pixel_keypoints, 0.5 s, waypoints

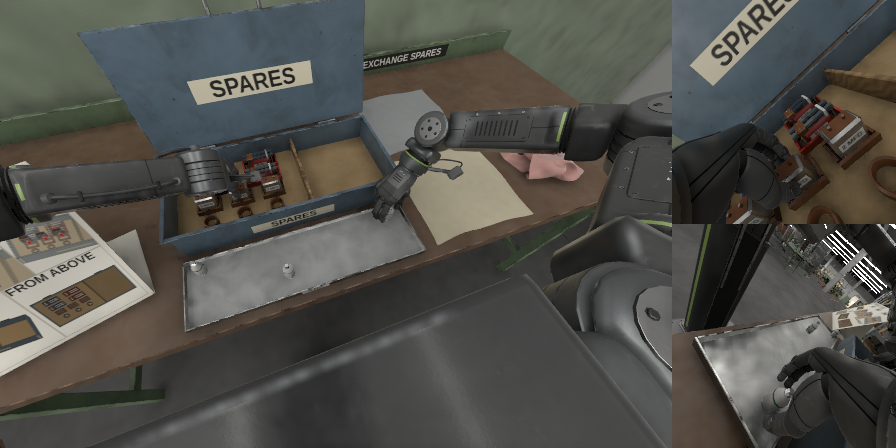R 129 -31 616, -1 53 85, -79 52 -33, 40, tips 13 13 105, 20 66 105, 6 65 105, -8 34 56, -18 33 49. L -240 -85 615, 0 47 88, 32 84 -44, 20, tips 12 -23 104, 19 -55 105, 4 -55 106, -9 -36 47, -18 -35 42. Base. Head -20 58. Camera 541, 0 -53 -85

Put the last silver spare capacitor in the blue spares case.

R563430500558473497545487503t500506500i500495500m499495500r500500500l500500500 L381394501401453506400440497t500501500i500500500r500500500l500500500 B500500500
